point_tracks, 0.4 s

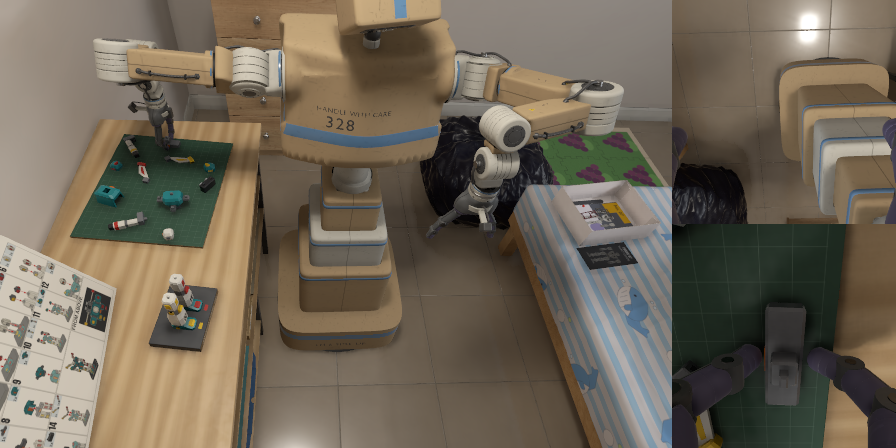R -542 -267 1402, -7 61 79, 9 -78 62, 30, tips 0 -23 146, 0 23 147. L 300 23 1043, -7 61 79, -100 1 -9, 126, tips 0 75 146, 0 -74 147. Base. Camera 1784, 7 -61 -79
0: (157.6, 109.9, 1.307)
1: (164.4, 145.5, 1.386)
2: (169.6, 135.2, 1.417)
3: (0.000, -0.023, 0.146)
4: (0.000, 0.023, 0.147)
10: (476.2, 199.9, 0.948)
11: (430.4, 232.7, 1.036)
12: (489.4, 232.2, 1.049)
13: (0.000, 0.075, 0.146)
14: (0.000, -0.074, 0.147)
base: (0.000, 0.000, 0.000)

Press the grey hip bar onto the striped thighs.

0: (157.6, 109.9, 1.307)
1: (165.7, 142.8, 1.394)
2: (168.2, 137.8, 1.409)
3: (0.000, -0.001, 0.140)
4: (0.000, -0.005, 0.136)
10: (476.2, 200.0, 0.948)
11: (430.3, 232.7, 1.036)
12: (489.4, 232.2, 1.049)
